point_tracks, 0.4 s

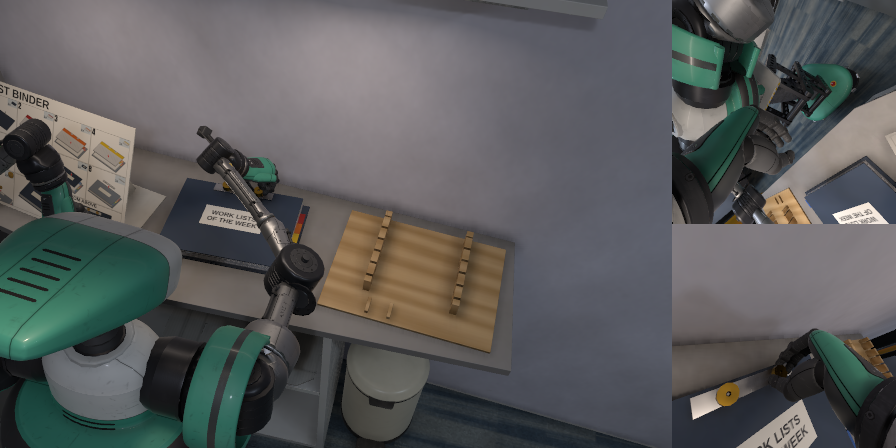R -188 -85 1524, -4 59 81, 84 -41 35, 13, tips 22 29 124, 22 58 126, 4 55 124, -10 43 56, -22 42 51. L -464 19 1183, 47 33 82, 22 -94 25, 12, tips 15 -33 124, 21 -60 125, 4 -60 125, -12 -61 122, -27 -63 109. Base. Camera 2050, 5 -63 -77
0: (256.0, 155.6, 1.427)
1: (253.0, 191.2, 1.518)
2: (264.7, 186.1, 1.529)
3: (0.022, 0.029, 0.124)
4: (0.022, 0.058, 0.126)
5: (0.004, 0.055, 0.124)
6: (-0.010, 0.043, 0.056)
7: (-0.022, 0.042, 0.051)
10: (38.3, 211.1, 1.085)
11: (95.1, 224.9, 1.187)
12: (89.8, 240.6, 1.179)
13: (0.015, -0.033, 0.124)
14: (0.021, -0.060, 0.125)
15: (0.004, -0.060, 0.125)
16: (-0.012, -0.061, 0.122)
17: (-0.027, -0.063, 0.109)
base: (0.000, 0.000, 0.000)

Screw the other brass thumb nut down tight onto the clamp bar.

0: (255.9, 155.3, 1.428)
1: (252.5, 191.1, 1.518)
2: (264.9, 185.6, 1.531)
3: (0.017, 0.027, 0.124)
4: (0.027, 0.058, 0.126)
5: (0.001, 0.056, 0.124)
6: (-0.011, 0.043, 0.056)
7: (-0.021, 0.041, 0.051)
10: (38.5, 211.0, 1.085)
11: (95.3, 224.8, 1.187)
12: (89.9, 240.5, 1.179)
14: (0.021, -0.061, 0.126)
16: (-0.012, -0.062, 0.122)
17: (-0.027, -0.062, 0.109)
